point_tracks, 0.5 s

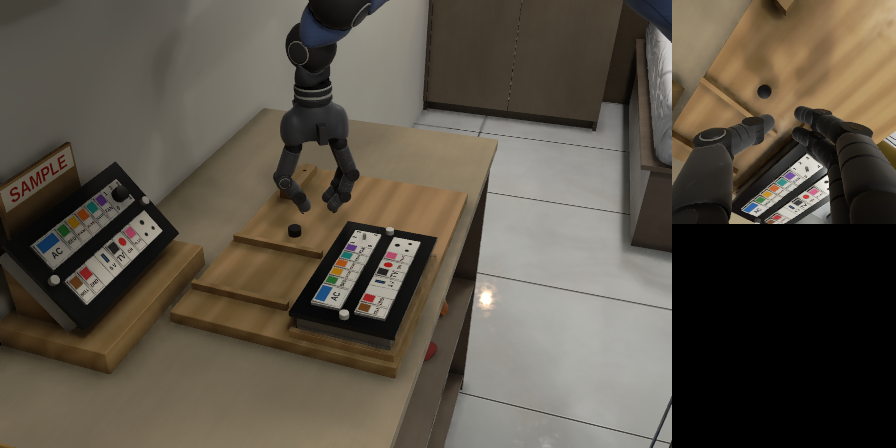R -31 -43 1173, 2 85 53, 95 -19 26, 24, tips 0 -24 177, 15 23 178, -15 22 178. Base. Camera 697, -1 -84 -54
0: (313.9, 132.9, 1.109)
1: (304.3, 199.8, 1.167)
2: (329.0, 195.2, 1.179)
3: (0.000, -0.024, 0.177)
4: (0.015, 0.023, 0.178)
5: (-0.015, 0.022, 0.178)
base: (0.000, 0.000, 0.000)

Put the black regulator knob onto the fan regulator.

0: (287.9, 144.6, 1.136)
1: (279.0, 209.2, 1.195)
2: (303.3, 204.8, 1.206)
